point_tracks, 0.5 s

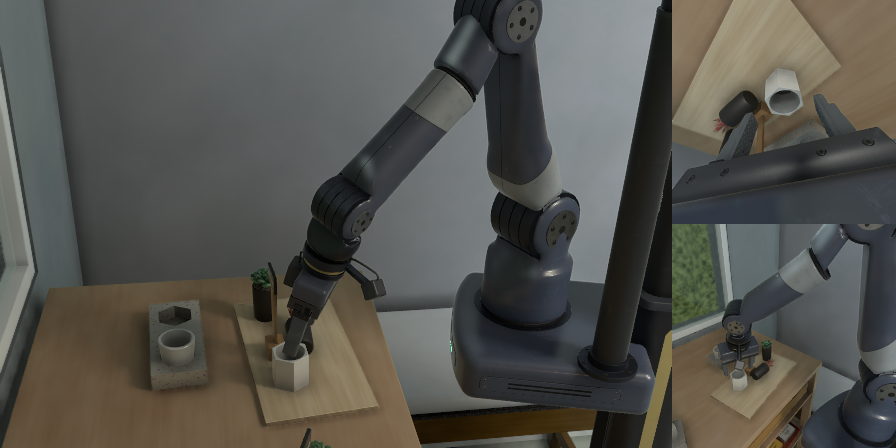R -53 159 1253, -28 81 51, -28 44 -85, 74. Camera 1682, 2 -89 -46
0: (321.6, 266.6, 1.192)
1: (309.0, 313.2, 1.294)
2: (289.1, 348.3, 1.213)

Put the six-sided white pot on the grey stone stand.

0: (318.1, 277.8, 1.202)
1: (305.8, 323.4, 1.303)
2: (285.4, 357.9, 1.225)
